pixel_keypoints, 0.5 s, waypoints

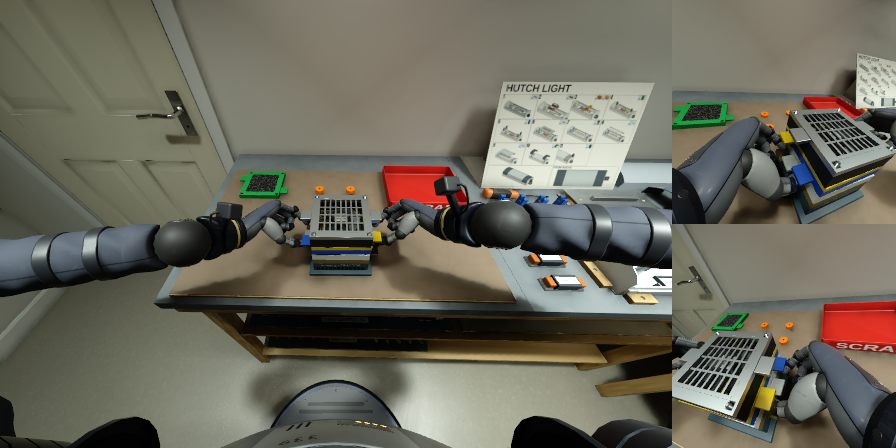R 95 17 496, -72 49 49, 3 -68 73, 26, tips 15 18 125, 15 76 126, 7 44 75, -10 40 66, -21 39 59. L -73 17 495, 75 41 53, -3 81 -58, 26, tips 15 -19 124, 14 -75 125, 6 -44 75, -10 -40 66, -21 -39 59. Base. Head 0 48. Camera 466, 0 -67 -74

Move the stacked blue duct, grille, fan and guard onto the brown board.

R592465491543518497540499488t500499500i500499499m500500499r499500499l500500500 L415472493465520498468497490t501500501i501500500m500500500l500500500 B500500500 E500500
